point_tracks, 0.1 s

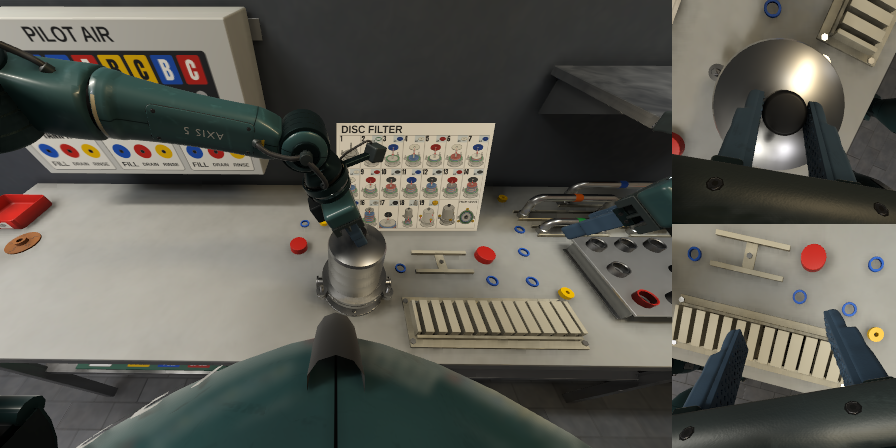R 402 1 393, -17 33 93, 91 -31 28, 60. L 40 15 463, 39 58 72, 20 71 -68, 31. Base. Head 0 47. Camera 559, 0 -68 -73
0: (704.7, 188.5, 0.281)
1: (571.0, 231.5, 0.382)
2: (602.4, 215.7, 0.404)
10: (330.9, 187.6, 0.376)
11: (360.0, 241.5, 0.446)
12: (352.9, 221.5, 0.480)
base: (0.000, 0.000, 0.000)
head: (-0.001, 0.818)

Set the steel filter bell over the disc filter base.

0: (705.2, 188.6, 0.281)
1: (571.2, 231.6, 0.381)
2: (602.6, 215.8, 0.403)
10: (330.9, 189.4, 0.376)
11: (360.7, 246.4, 0.441)
12: (351.4, 219.4, 0.486)
